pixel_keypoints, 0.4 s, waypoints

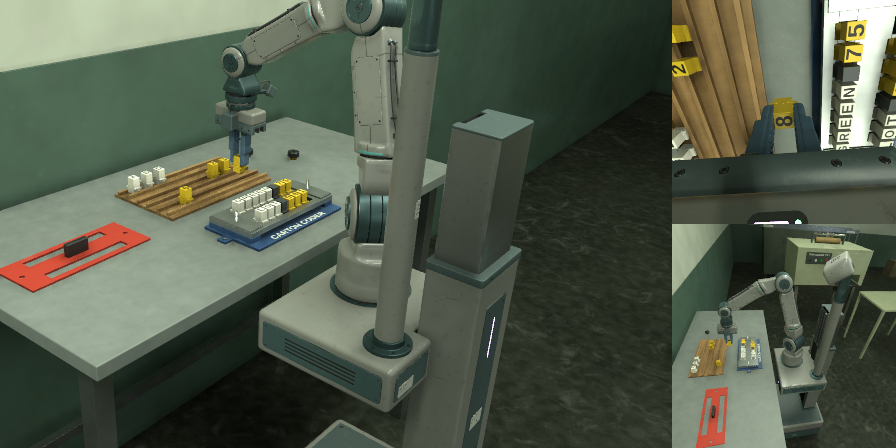R -218 -149 1708, -8 90 43, 81 31 -50, 19. Base. Camera 723, 7 -90 -43

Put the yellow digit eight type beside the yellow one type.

R465338490457412489467417492 B500500500
